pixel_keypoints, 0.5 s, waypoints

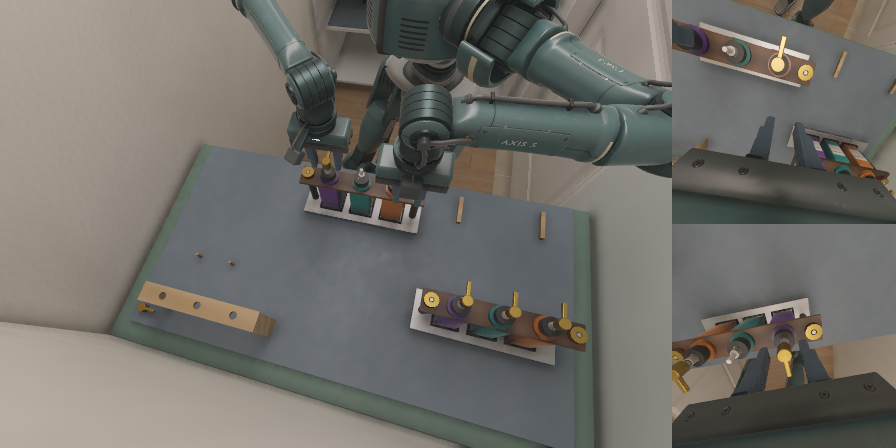R -20 -130 696, 9 40 91, -97 -17 17, 41. L 128 -47 596, 9 39 91, 97 17 -17, 27. Base. Camera 783, -9 -39 -91

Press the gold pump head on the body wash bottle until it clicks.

R482349498497408503483405495 L578403500583462500557456500 B500500500
